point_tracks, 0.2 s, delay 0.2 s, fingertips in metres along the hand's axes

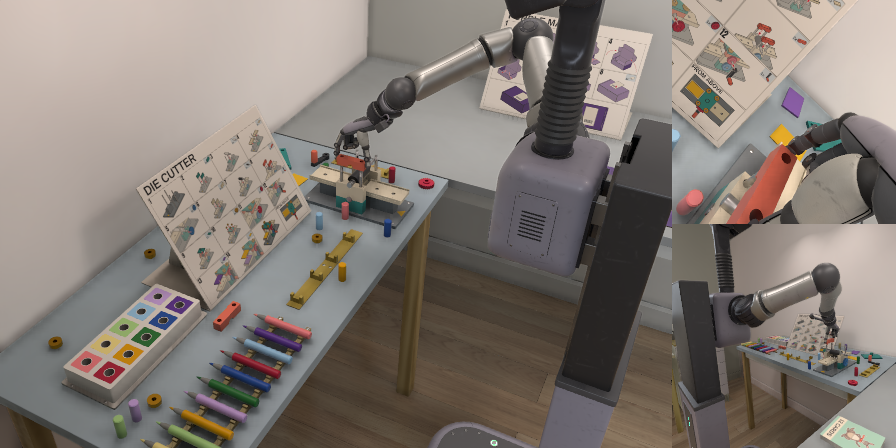R 37 -150 1664, -8 88 46, -88 -28 38, 47, tips 12 -2 105, 13 77 106, 5 38 53, -8 36 47. Base. Camera 1007, 0 -81 -59
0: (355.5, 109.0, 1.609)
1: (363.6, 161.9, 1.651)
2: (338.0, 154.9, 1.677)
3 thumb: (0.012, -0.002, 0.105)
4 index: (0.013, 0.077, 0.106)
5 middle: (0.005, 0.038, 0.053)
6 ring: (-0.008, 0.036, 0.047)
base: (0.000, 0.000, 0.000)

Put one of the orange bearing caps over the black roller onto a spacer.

0: (355.5, 114.0, 1.615)
1: (360.8, 165.7, 1.661)
2: (341.2, 160.3, 1.681)
3 thumb: (0.013, 0.016, 0.107)
4 index: (0.014, 0.057, 0.105)
